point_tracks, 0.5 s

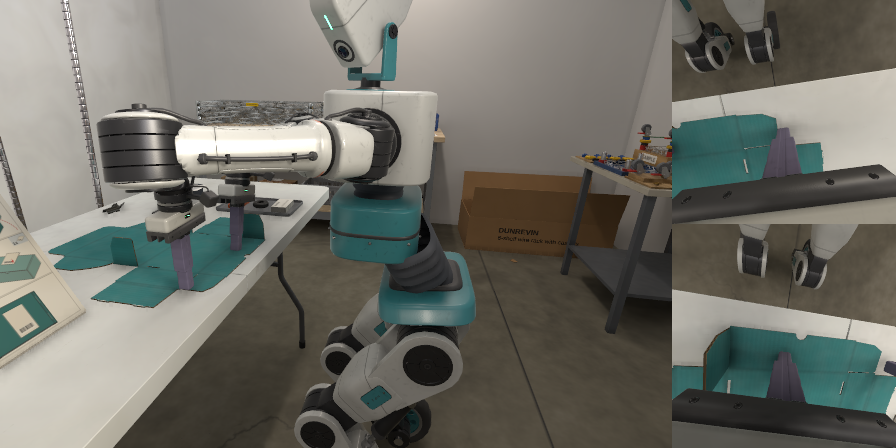R -270 59 1026, -6 99 14, -20 12 -97, 0. L -318 124 804, -1 94 35, -21 34 -92, 0. Base. Camera 1157, 2 -94 -33
0: (236.2, 200.5, 1.010)
1: (236.7, 244.1, 1.036)
2: (233.4, 245.4, 1.017)
10: (177.7, 228.6, 0.762)
11: (182.4, 283.7, 0.795)
12: (187.8, 279.1, 0.813)
base: (0.000, 0.000, 0.000)

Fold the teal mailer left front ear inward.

0: (236.4, 203.7, 1.013)
1: (236.9, 247.1, 1.039)
2: (233.6, 248.4, 1.020)
10: (180.1, 236.1, 0.773)
11: (184.1, 290.6, 0.804)
12: (189.4, 286.1, 0.822)
